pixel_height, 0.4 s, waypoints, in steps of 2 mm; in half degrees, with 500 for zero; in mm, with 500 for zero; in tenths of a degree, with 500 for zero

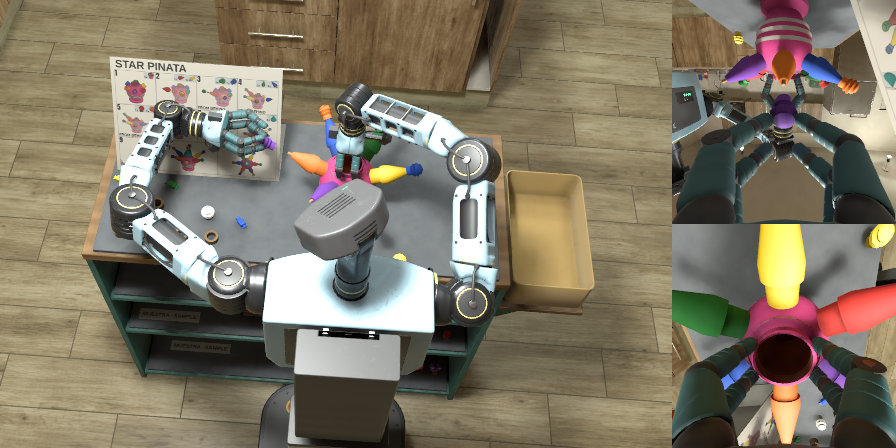R 93 1534 1119, 0 100 0, -16 0 -99, 54, tips 19 -35 131, 19 36 131, -19 35 131, -19 -35 131. L -120 1479 1151, 99 7 -14, 14 0 99, 21, tips 19 18 131, 19 -19 131, -19 -20 131, -19 17 130. Base. Camera 2566, 3 85 52, 100 -4 0

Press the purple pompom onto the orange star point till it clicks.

R348164512499500500485t500512498i500482497m500482497r500519497 L270140536500499497498t500500500i500502499m500500500r500500500 B500500500
